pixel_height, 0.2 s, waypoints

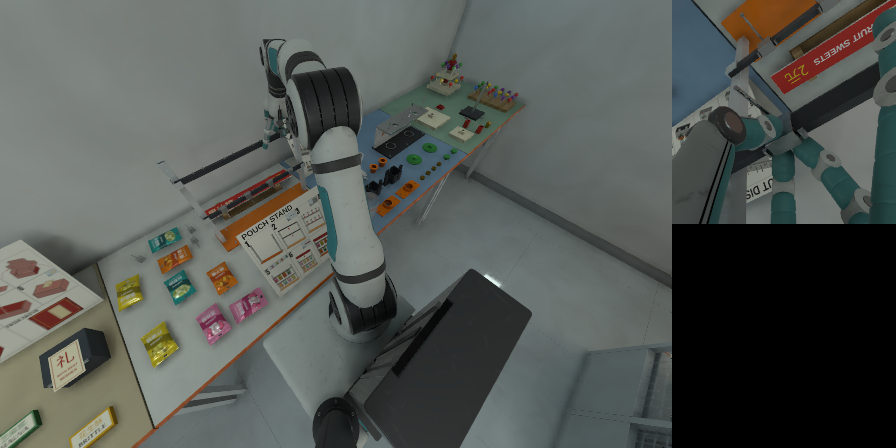R -201 479 756, -17 97 18, -68 -24 69, 14, tips 0 -15 147, 92 -30 144, 9 12 147, -9 12 147, -89 -29 145. Base. Camera 864, 0 82 57, 100 0 0

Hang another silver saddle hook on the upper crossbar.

R280129384500500500501t500499500i501501500m500501500r500501500l500500500 B500500500
